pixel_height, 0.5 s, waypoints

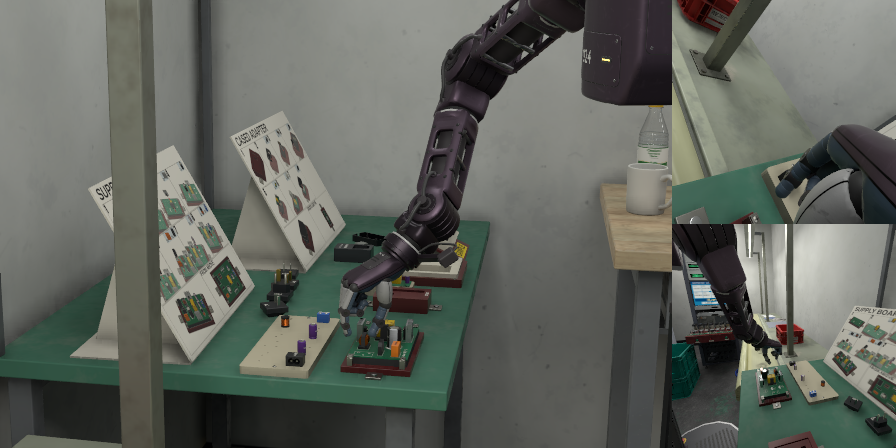R 39 514 1571, -14 99 -5, -92 -15 -37, 16, tips 13 20 104, 13 59 105, 5 37 62, -8 34 55, -18 33 48. Base. Camera 579, 0 22 98, 100 -1 0

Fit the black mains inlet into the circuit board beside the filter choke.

R314331062513413486501t500500500i500500500m500500499r500500499l500500501 B500500500
